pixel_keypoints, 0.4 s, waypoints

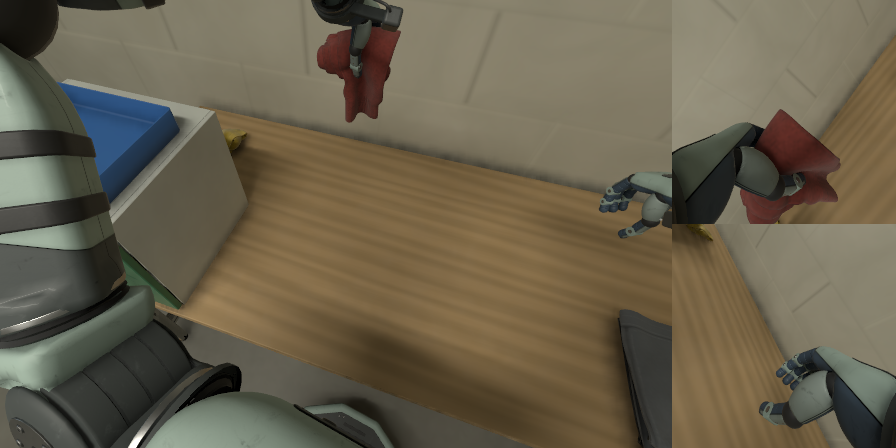R 439 -8 495, 0 58 81, 0 -81 58, 36, tips 13 15 104, 18 63 106, 3 63 105, -11 64 102. L 42 -253 500, 4 51 86, -43 79 -44, 25, tips 13 -21 104, 18 -59 105, 3 -59 105, -11 -54 103. Base. Head 26 54. Camera 763, 0 -58 -82

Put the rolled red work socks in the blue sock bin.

R845404496789515494768468500t500500500i500500500m500500500r500500500 L526133498519270501529249496t499500500i500500500m500501500r500501500 B462613519
